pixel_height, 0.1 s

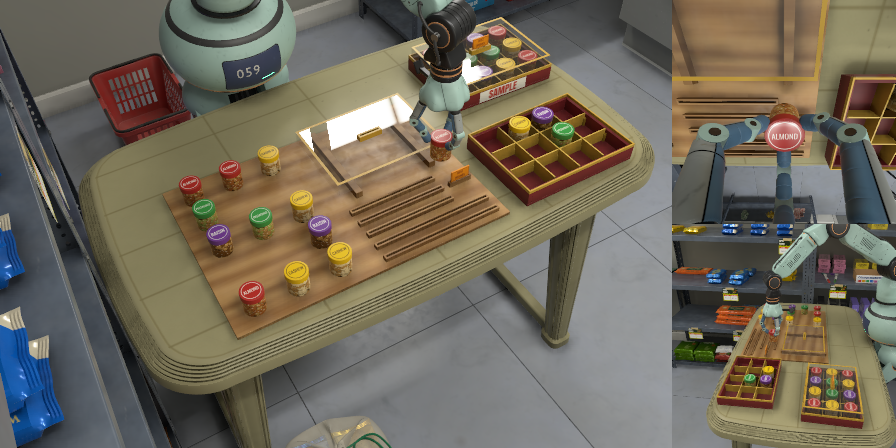R 153 924 1092, -1 100 0, 100 1 -3, 39, tips 0 -27 146, 24 14 146, -24 14 146. Base. Camera 1048, -5 73 68, 100 6 0

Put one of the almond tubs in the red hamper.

R461125123500500499485t500517493i477487488m523489489
